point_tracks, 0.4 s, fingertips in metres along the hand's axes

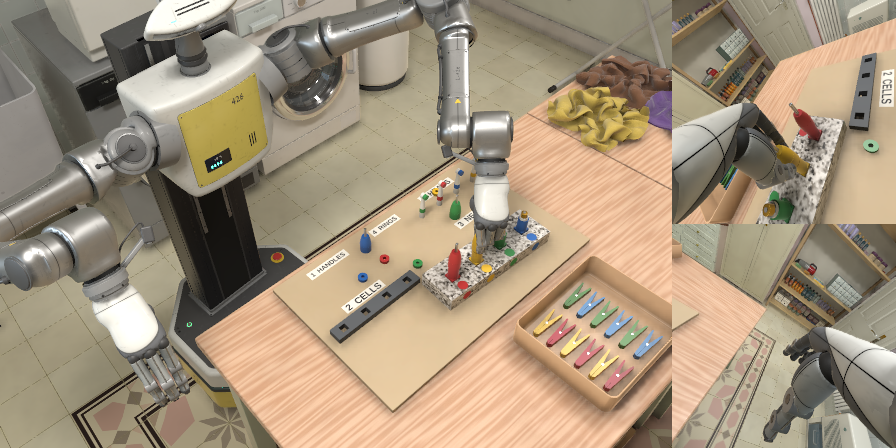R -273 215 953, 6 68 73, 57 58 -58, 104, tips 9 -10 133, 25 112 135, 7 113 135, -11 113 131. L 298 36 1262, 6 68 73, 3 -73 68, 10, tips 16 -32 134, 17 -69 135, 7 -48 68, -11 -47 60. Base. Camera 1076, -6 -68 -73
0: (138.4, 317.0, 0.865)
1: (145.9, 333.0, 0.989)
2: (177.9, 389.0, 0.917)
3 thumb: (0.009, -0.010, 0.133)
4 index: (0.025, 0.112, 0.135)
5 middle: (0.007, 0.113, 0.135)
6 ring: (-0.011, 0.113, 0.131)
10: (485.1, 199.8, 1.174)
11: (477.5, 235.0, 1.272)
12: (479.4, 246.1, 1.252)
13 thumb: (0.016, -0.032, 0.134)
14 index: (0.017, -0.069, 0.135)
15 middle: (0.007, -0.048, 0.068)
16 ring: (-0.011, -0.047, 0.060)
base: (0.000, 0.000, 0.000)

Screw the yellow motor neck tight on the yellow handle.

0: (139.1, 316.6, 0.865)
1: (146.4, 332.6, 0.989)
2: (178.5, 388.7, 0.917)
10: (485.1, 199.4, 1.175)
11: (481.3, 237.4, 1.267)
12: (475.3, 242.6, 1.259)
13 thumb: (0.017, -0.045, 0.131)
14 index: (0.019, -0.056, 0.131)
